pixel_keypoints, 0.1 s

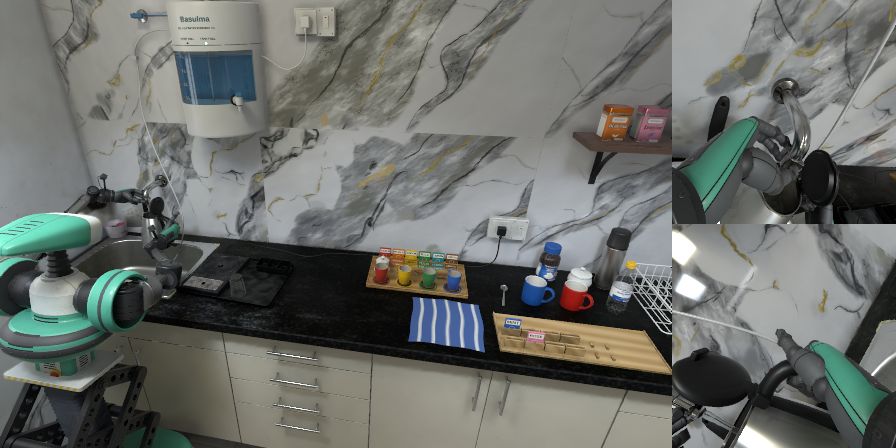R -832 -21 1976, -50 -53 69, 87 -25 43, 0, tips 64 96 80, 22 37 61, 5 39 54, -12 39 53, -29 45 65. L -926 -113 1939, 90 42 9, -12 44 -89, 17, tips 20 -30 124, 25 -64 126, 3 -59 123, -10 -43 56, -22 -42 51. Base. Camera 1010, -1 -89 -45

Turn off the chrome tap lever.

R337511499330492498334490499t499500500i501503498m500503499r500502498l500500499 L287447498309464502311461495t505463482i495526490m503509496r500501500l501500500 B500500500
